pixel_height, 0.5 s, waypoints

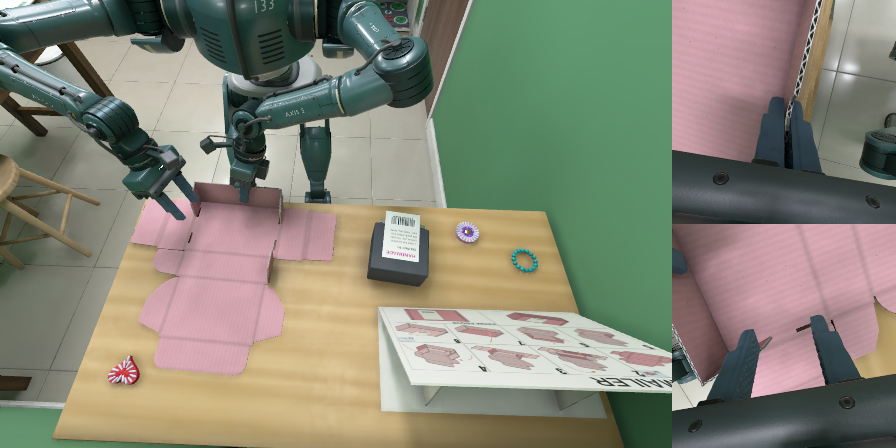R -324 574 354, 26 93 -24, -23 -18 -96, 45. L -217 632 420, -26 93 -25, 8 28 96, 3. Base. Camera 670, 1 88 48, 100 -1 0

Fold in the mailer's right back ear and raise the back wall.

R165206100537561474500 L247167074501505500497 B500500500
